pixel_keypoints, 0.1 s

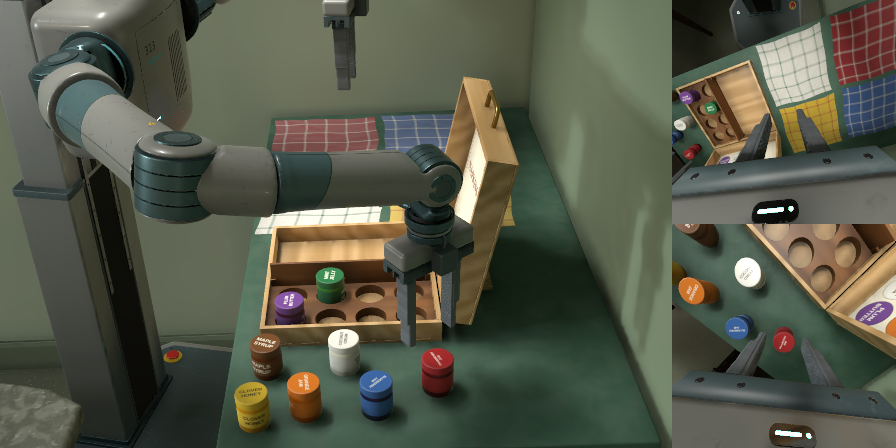R 139 154 1338, 5 85 53, 82 -33 46, 66. L 20 -274 1665, 5 85 52, 19 -52 83, 47. Base. Camera 1751, -5 -85 -52

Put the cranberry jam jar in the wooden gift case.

R599571496577687495621653495 L506187500 B500500500
